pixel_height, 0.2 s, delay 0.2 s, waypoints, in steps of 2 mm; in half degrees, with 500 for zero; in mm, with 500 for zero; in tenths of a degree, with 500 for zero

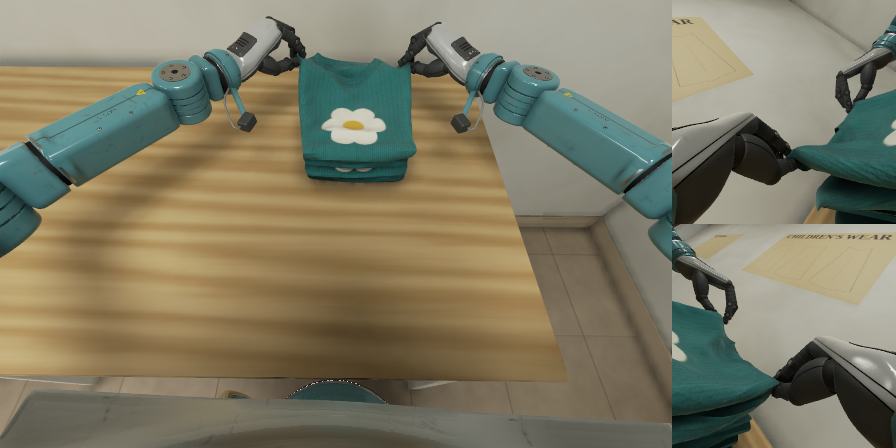R 137 349 560, -47 65 59, -40 -76 51, 0, tips 14 42 124, 23 52 126, 6 46 123. L -75 336 553, 49 63 60, -41 77 -48, 0, tips 17 -43 123, 21 -57 126, 5 -50 123. Base. Camera 1270, 0 86 51, 100 0 0

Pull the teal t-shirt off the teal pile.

R405071448500500499500t507540476i495470484m499490494 L296062460498500501500t504466480i498529485m500507496 B500500500
